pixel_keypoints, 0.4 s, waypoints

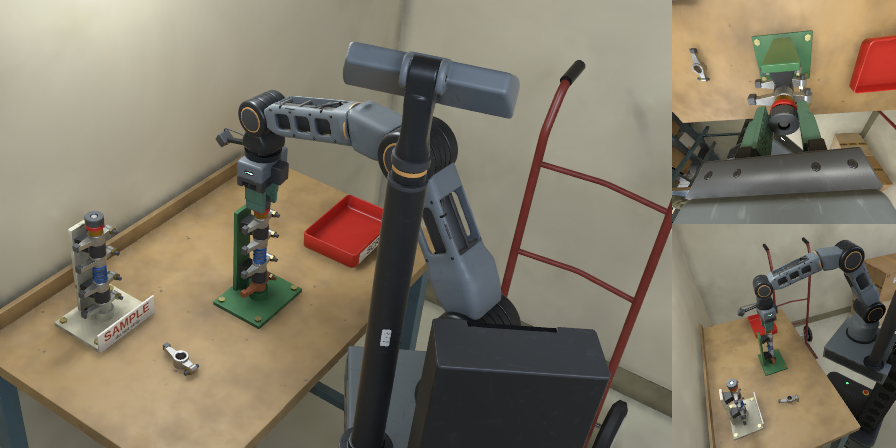R -143 -47 1657, -8 80 59, 46 -50 73, 33. Base. Camera 1202, 8 -80 -59

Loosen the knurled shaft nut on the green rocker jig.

R427382500426467507424457493 B500500500
